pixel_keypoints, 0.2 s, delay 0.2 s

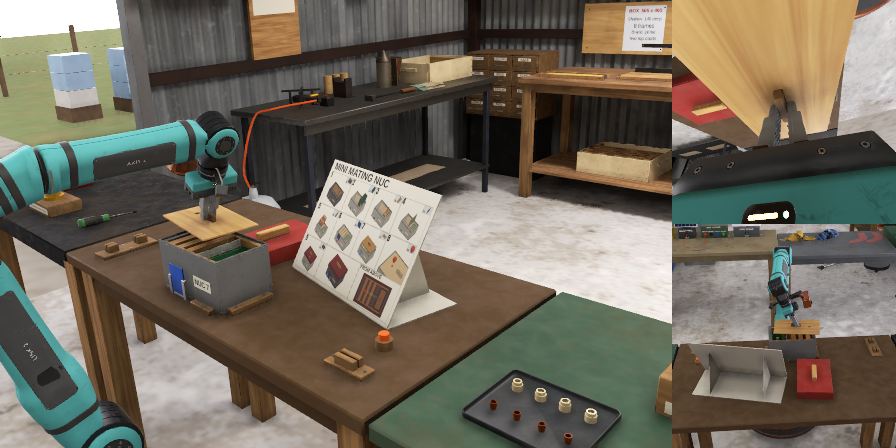R -306 -26 1563, -19 75 63, -80 25 -54, 11. Base. Camera 673, -6 -94 -34

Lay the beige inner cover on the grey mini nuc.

R381437487378496484370500485 B500500500
